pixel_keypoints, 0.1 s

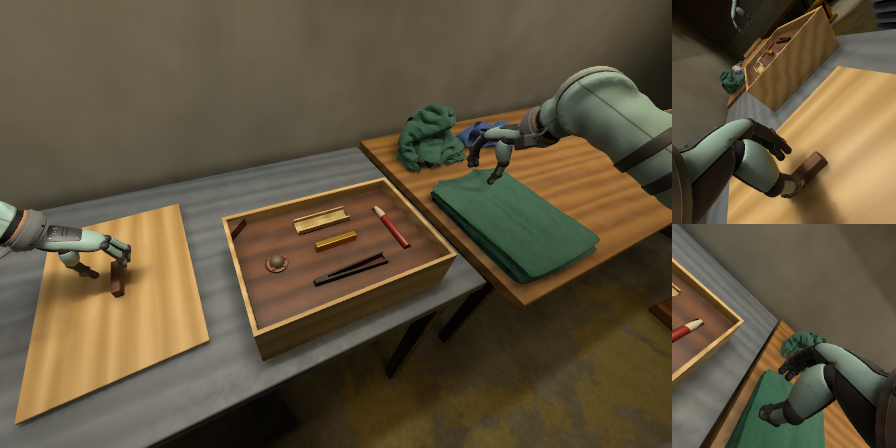R 294 -108 562, -6 69 72, -28 -70 65, 45, tips 13 10 105, 18 68 105, 3 69 106. L -426 85 520, -6 70 71, -87 31 -38, 30, tips 13 -18 105, 17 -61 106, 3 -61 105. Base. Head -17 33. Camera 523, 7 -69 -72

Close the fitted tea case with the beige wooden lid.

R674332500655434496633404503t500499500i500500500m500500500 L234504523260575524288562518t500497500i500504500m500502500
